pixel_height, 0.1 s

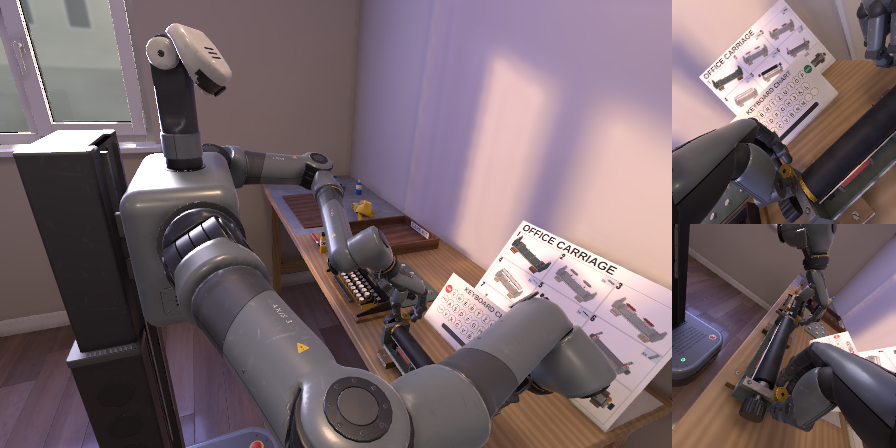R 287 534 432, 0 100 -2, -25 1 97, 19, tips 17 29 124, 25 65 125, 6 65 124, -13 40 67. L 195 533 666, 1 100 2, -97 1 -25, 19, tips 17 -29 124, 25 -64 125, 6 -65 124, -13 -40 67. Base. Camera 630, 2 41 91, 100 -5 0

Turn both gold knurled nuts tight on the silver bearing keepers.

R480401097500500500492t500502500i500498500m500494500r500500500 L405314097500500500492t500497500i500503500m500505500r500500499 B500500500
